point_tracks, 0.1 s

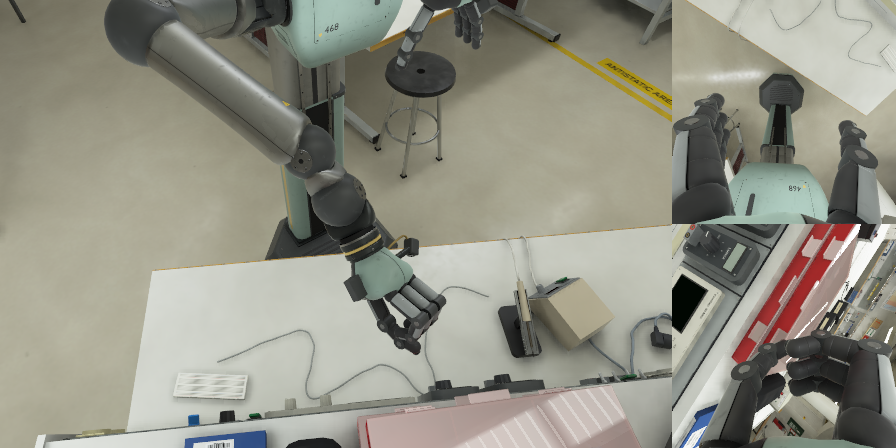R 111 172 682, 46 89 7, 61 -25 -75, 0, tips 0 0 145, 23 11 109, 0 11 108, -23 11 109. L 179 -313 837, 1 60 80, -85 43 -30, 126, tips 0 76 145, 23 -74 147, 0 -74 147, -23 -74 147. Camera 774, -1 -60 -80
0: (374.1, 268.7, 0.673)
1: (406.5, 342.0, 0.690)
2: (416.6, 341.2, 0.675)
3: (0.000, 0.000, 0.145)
4: (0.023, 0.011, 0.109)
5: (0.000, 0.011, 0.108)
6: (-0.023, 0.011, 0.109)
10: (447.7, -21.9, 0.741)
11: (402.3, 59.8, 0.815)
12: (467.1, 34.0, 0.859)
13: (0.000, 0.076, 0.145)
14: (0.023, -0.074, 0.147)
15: (0.000, -0.074, 0.147)
16: (-0.023, -0.074, 0.147)

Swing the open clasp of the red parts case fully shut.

0: (373.1, 244.7, 0.671)
1: (405.1, 319.1, 0.688)
2: (415.2, 317.8, 0.673)
3: (0.000, -0.001, 0.145)
10: (447.7, -22.0, 0.741)
11: (402.4, 59.8, 0.815)
12: (467.1, 34.0, 0.859)
